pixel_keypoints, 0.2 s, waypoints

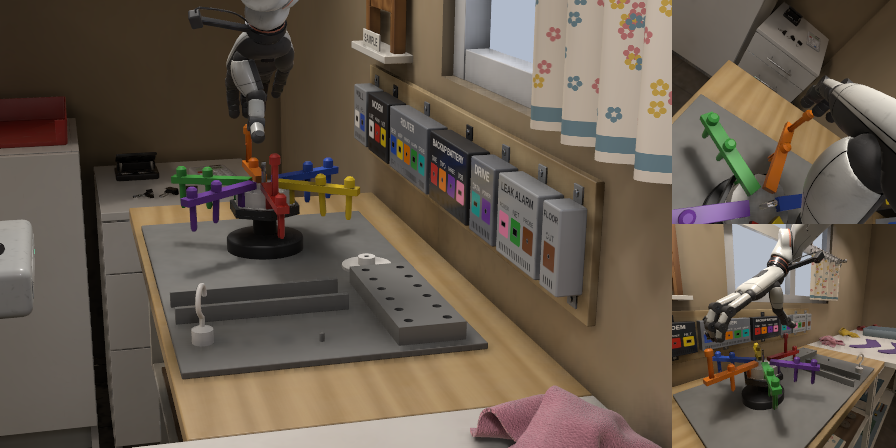R -146 -146 1865, 1 97 25, -21 -24 95, 136, tips 22 -53 149, 29 184 148, 6 185 148, -17 186 143, -45 180 115. Base. Camera 583, 0 -96 -28

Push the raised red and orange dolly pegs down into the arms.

R411260502426380503401357500t500500500i500500500m500500501r500500500
